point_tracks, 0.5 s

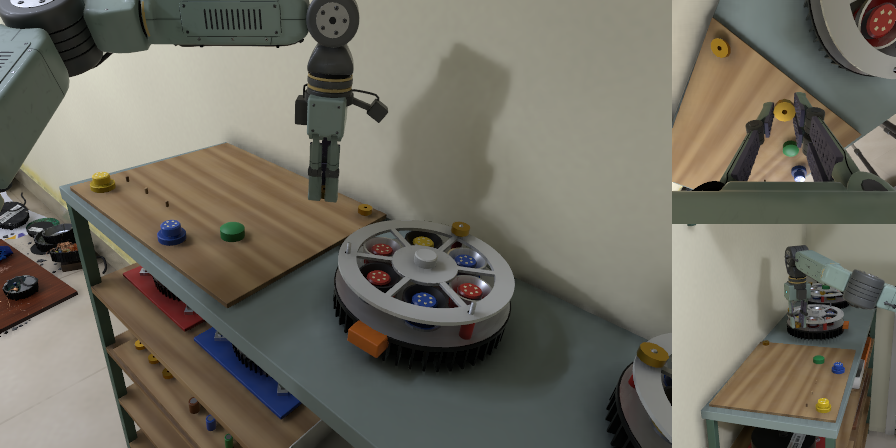R -18 -62 746, -6 86 51, -8 50 -86, 25. Base. Camera 433, 7 -86 -50
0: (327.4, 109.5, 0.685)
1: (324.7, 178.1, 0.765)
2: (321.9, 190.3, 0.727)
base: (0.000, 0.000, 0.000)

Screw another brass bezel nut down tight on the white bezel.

0: (342.0, 109.7, 0.597)
1: (328.6, 188.2, 0.673)
2: (343.1, 200.7, 0.643)
